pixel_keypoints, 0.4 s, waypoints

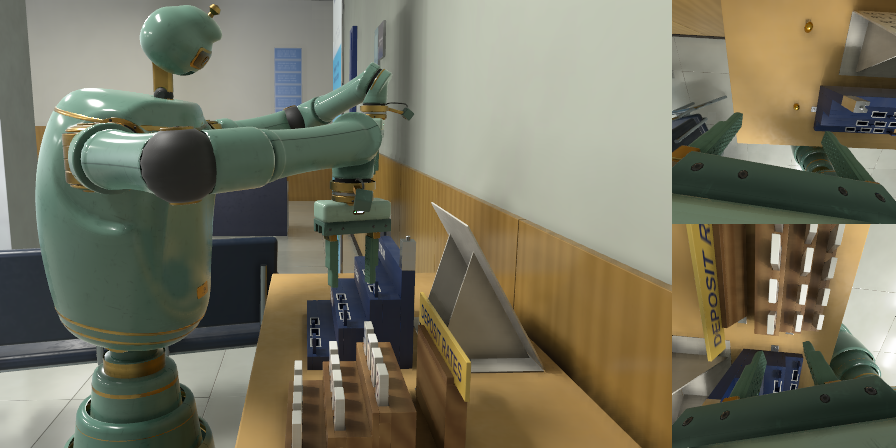R 25 83 947, -1 99 17, -93 6 -37, 52. L 92 -140 1503, -1 99 17, -13 17 -98, 110. Base. Camera 441, 1 -99 -17

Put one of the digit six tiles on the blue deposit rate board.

R530505491548618480509619504 L536342500534419500537412500 B500500500
